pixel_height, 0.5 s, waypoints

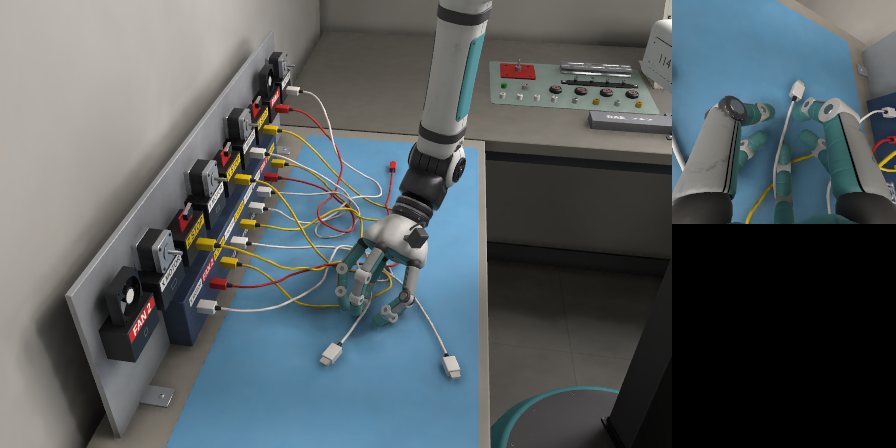R 36 657 683, -45 64 -62, -65 23 72, 41, tips 0 -30 147, 28 -9 146, 16 22 147, -16 22 145, -28 -9 146. Camera 688, -1 59 81, 100 1 0

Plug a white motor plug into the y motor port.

R364309032500500500515t500498500i504499500m503504500r490514501l496499501
